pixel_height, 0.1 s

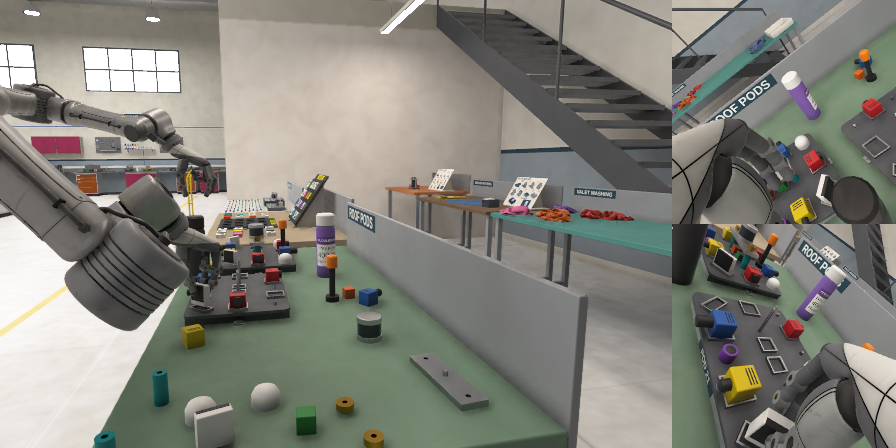R -299 270 905, 1 100 3, 60 -3 80, 12, tips 16 34 134, 27 61 136, 8 62 135, -12 47 60. L -426 90 1298, 0 100 -1, -98 -1 -21, 45, tips 14 -20 134, 25 -81 136, 7 -81 135, -11 -44 71. Base. Camera 349, 0 15 99, 100 1 0

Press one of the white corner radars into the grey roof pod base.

R200289071501500500488t504526491i496485494m499490495r500499500 L195191259500500500499t500500500m500500500r500500500 B500500500
